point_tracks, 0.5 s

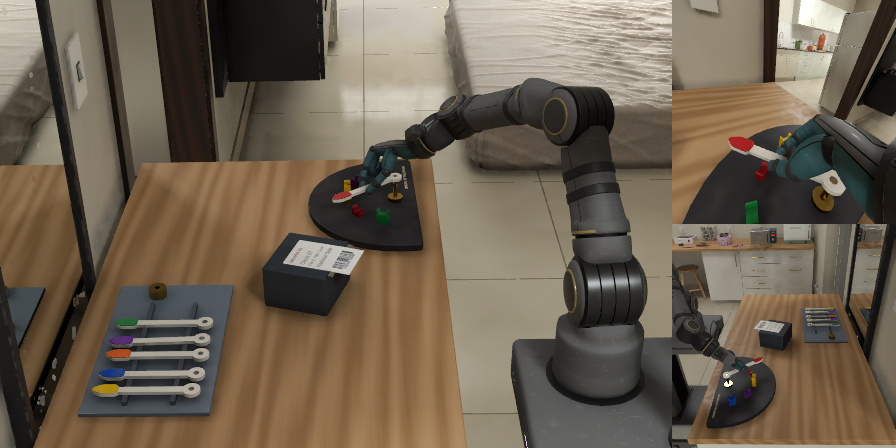R 58 -69 1991, -48 87 9, -59 -40 70, 1, tips 14 30 104, 14 50 105, 6 38 53. Base. Camera 1852, -3 -86 -50
0: (397.8, 127.6, 1.980)
1: (369.9, 187.4, 1.983)
2: (362.8, 183.1, 1.998)
3: (0.014, 0.030, 0.104)
4: (0.014, 0.050, 0.105)
5: (0.006, 0.038, 0.053)
base: (0.000, 0.000, 0.000)

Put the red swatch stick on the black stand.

0: (398.2, 132.0, 1.984)
1: (370.3, 191.6, 1.988)
2: (363.6, 187.6, 2.002)
3: (0.015, 0.040, 0.101)
4: (0.015, 0.040, 0.102)
5: (0.006, 0.038, 0.052)
base: (0.000, 0.000, 0.001)
